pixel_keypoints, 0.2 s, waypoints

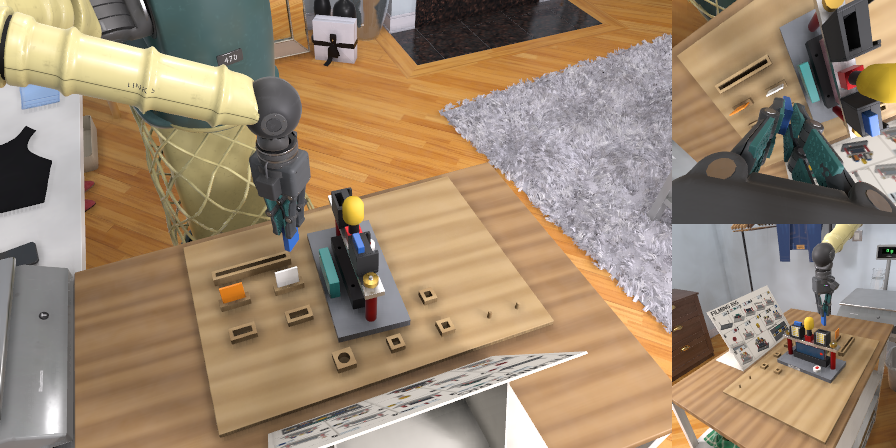R -83 -6 938, 4 69 73, 90 29 -32, 11. Base. Camera 894, -4 -69 -73

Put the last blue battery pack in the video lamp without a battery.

R468368503468451499480452507 B500500500
